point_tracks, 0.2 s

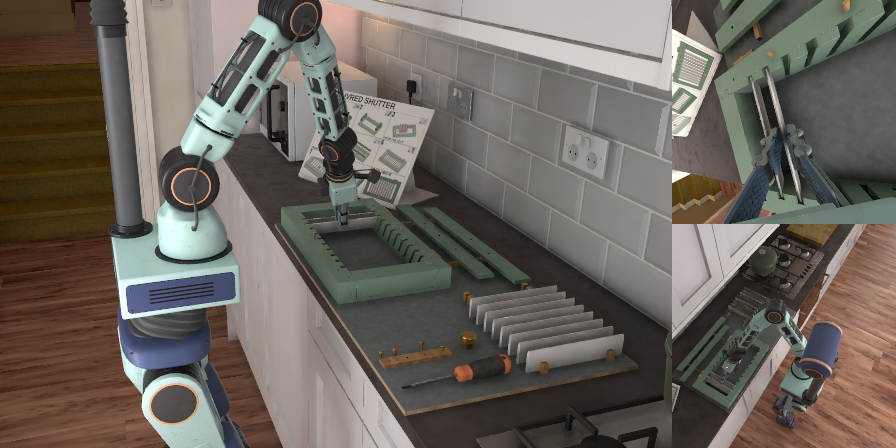R 14 -9 1825, 4 60 80, 27 76 -58, 12. Base. Camera 712, 1 -93 -36
0: (339.2, 188.8, 1.729)
1: (339.0, 214.5, 1.835)
2: (342.5, 224.1, 1.816)
base: (0.000, 0.000, 0.000)

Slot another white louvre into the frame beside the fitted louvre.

0: (339.0, 188.7, 1.730)
1: (338.5, 213.1, 1.838)
2: (342.9, 225.4, 1.814)
